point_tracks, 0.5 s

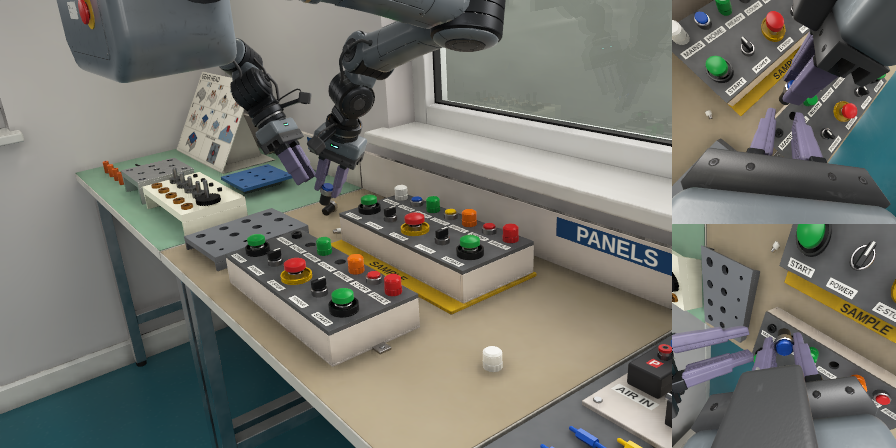R -15 -76 1333, -21 78 60, 89 40 -21, 27. L -65 -99 1359, 52 85 0, -39 24 -89, 25. Base. Camera 601, -10 -92 -37
0: (340.2, 134.4, 1.262)
1: (317.1, 180.8, 1.338)
2: (338.1, 189.9, 1.328)
10: (272.9, 124.8, 1.359)
11: (298.4, 176.6, 1.339)
12: (308.0, 172.8, 1.379)
base: (0.000, 0.000, 0.000)

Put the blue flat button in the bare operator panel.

0: (331.0, 136.3, 1.264)
1: (316.9, 187.5, 1.333)
2: (326.2, 190.7, 1.329)
10: (287.5, 123.0, 1.412)
11: (306.9, 176.6, 1.408)
12: (311.9, 173.2, 1.451)
